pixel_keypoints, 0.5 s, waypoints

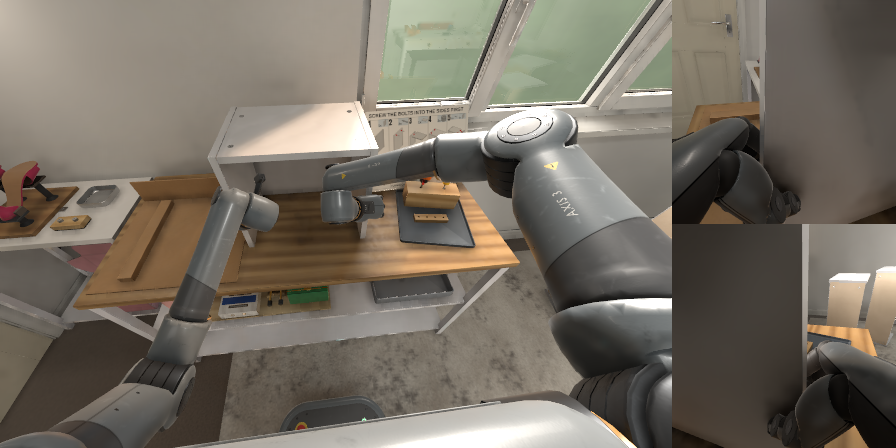R 92 -56 744, -7 3 100, 99 -9 7, 12, tips 17 33 123, 25 61 125, 6 61 124, -14 61 121. L -289 -30 719, -6 2 100, 100 -7 7, 12, tips 16 -32 123, 25 -60 125, 6 -60 124, -14 -42 56. Base. Head -6 49. Camera 1416, 0 -66 -75

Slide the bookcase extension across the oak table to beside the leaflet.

R532446551521456544528455543t505533485i498479491m500490496r500493497 L394459553412466544405466545t507466484i498522491m500516492r500501501 B500500500
